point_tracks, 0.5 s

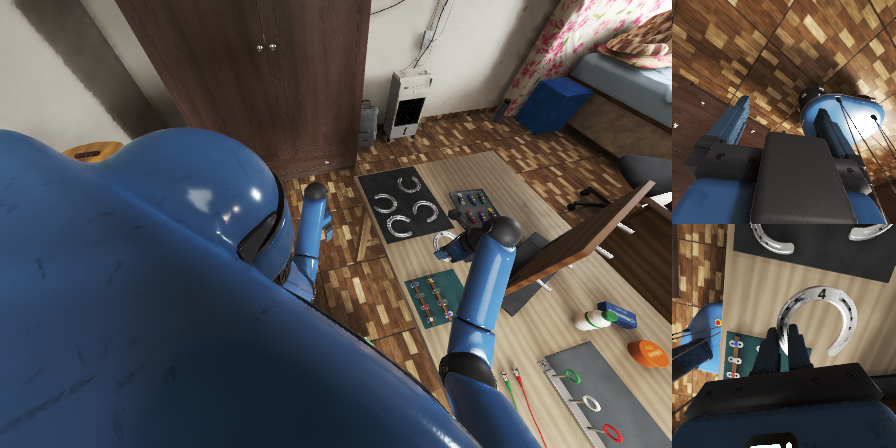R 340 93 721, -17 33 93, 81 -49 33, 16. L -66 24 925, 0 56 83, 69 60 -40, 94. Base. Camera 1520, 0 -56 -83
0: (467.5, 242.6, 0.610)
1: (437.0, 255.0, 0.715)
2: (444.3, 249.1, 0.727)
10: (317.1, 211.3, 0.826)
11: (328.4, 237.5, 0.902)
12: (310.0, 220.7, 0.948)
base: (0.000, 0.000, 0.000)

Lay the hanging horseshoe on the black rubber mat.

0: (448.1, 218.0, 0.661)
1: (430.9, 239.6, 0.758)
2: (434.9, 236.5, 0.765)
10: (317.0, 211.3, 0.826)
11: (328.4, 237.5, 0.902)
12: (310.0, 220.7, 0.948)
